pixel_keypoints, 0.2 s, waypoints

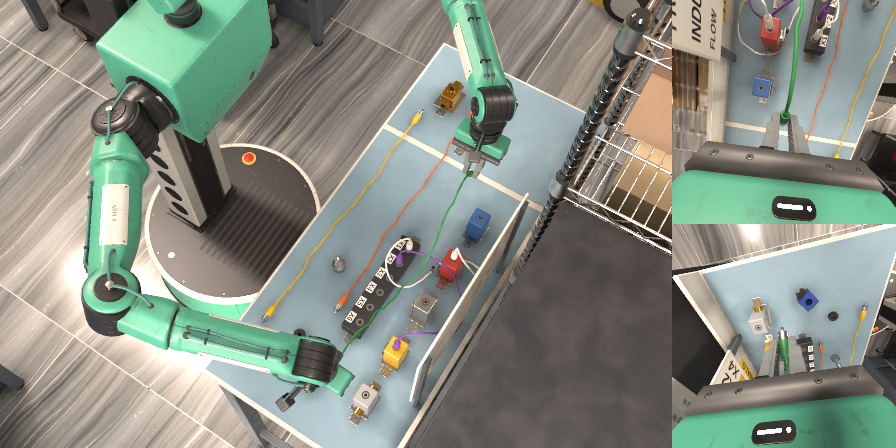R -12 302 1590, 13 29 95, -82 -50 27, 13. L 304 -121 1780, -7 58 81, -85 -47 25, 13. Base. Camera 1759, -3 -44 -90

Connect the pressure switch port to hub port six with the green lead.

R488705507506712508498703507 L639390495620446489628452491 B500500500
